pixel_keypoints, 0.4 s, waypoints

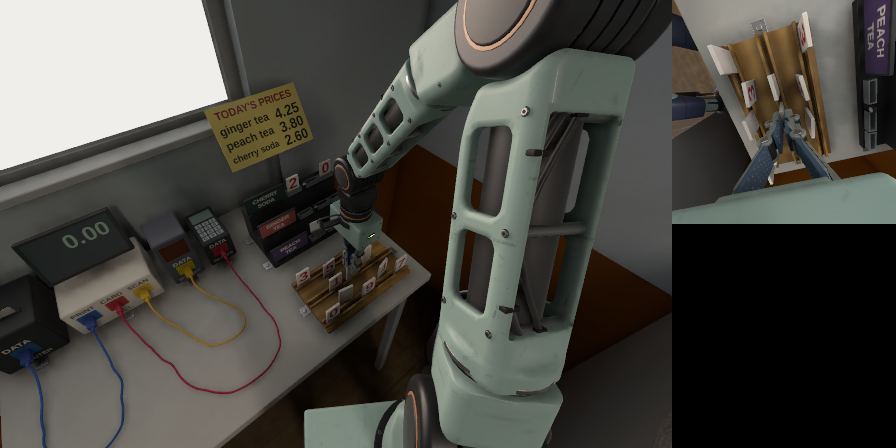R 39 96 734, 0 67 75, -61 -59 53, 4. Base. Head -5 48. Camera 665, 0 -67 -74

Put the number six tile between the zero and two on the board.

R518483444518542454513535449 B500500500
